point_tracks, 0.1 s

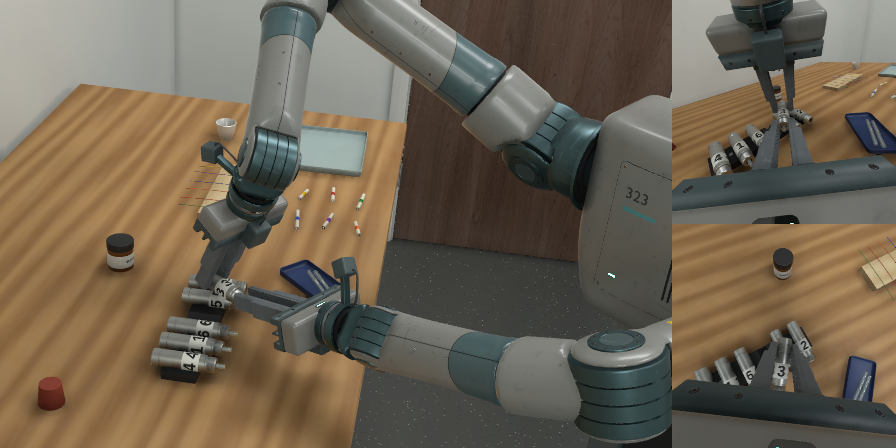R -185 77 1500, -37 63 68, 69 -31 66, 24. L -126 109 1455, -72 -15 68, 69 -31 66, 16. Camera 876, 8 -87 -48
0: (236.4, 223.9, 1.418)
1: (200.6, 279.0, 1.486)
2: (223.3, 269.0, 1.515)
10: (305.7, 315.2, 1.373)
11: (257.6, 293.5, 1.466)
12: (239.2, 302.4, 1.443)

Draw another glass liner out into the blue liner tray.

0: (236.4, 223.3, 1.418)
1: (206.8, 275.8, 1.493)
2: (217.2, 271.2, 1.506)
10: (305.6, 315.7, 1.372)
11: (253.4, 296.0, 1.461)
12: (243.1, 301.0, 1.447)
